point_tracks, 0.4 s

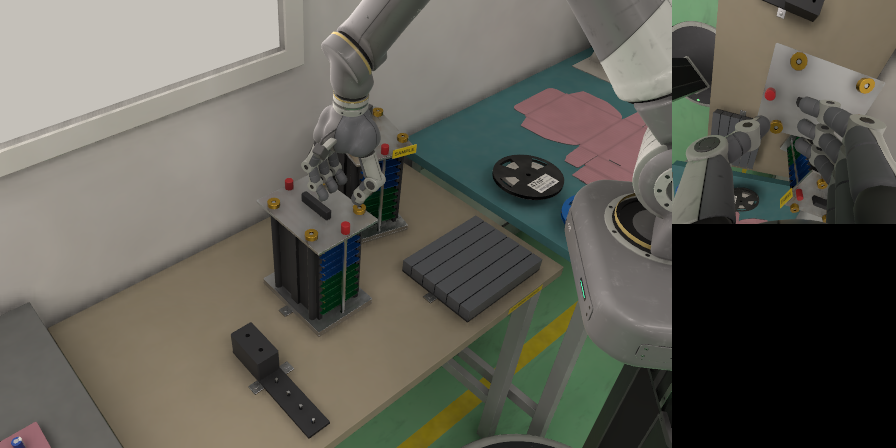R 16 -66 1204, -4 74 67, -82 -41 40, 35, tips 0 -30 176, 30 27 178, 0 28 178, -30 27 178. Base. Camera 1826, 1 -75 -66
0: (347.5, 133.8, 1.124)
1: (356.0, 193.3, 1.193)
2: (331.8, 181.9, 1.215)
3: (0.000, -0.030, 0.176)
4: (0.030, 0.027, 0.178)
5: (0.000, 0.028, 0.178)
6: (-0.030, 0.027, 0.178)
base: (0.000, 0.000, 0.000)

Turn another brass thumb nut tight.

0: (356.2, 133.3, 1.143)
1: (365.4, 185.2, 1.228)
2: (338.2, 189.4, 1.214)
4: (0.030, 0.028, 0.178)
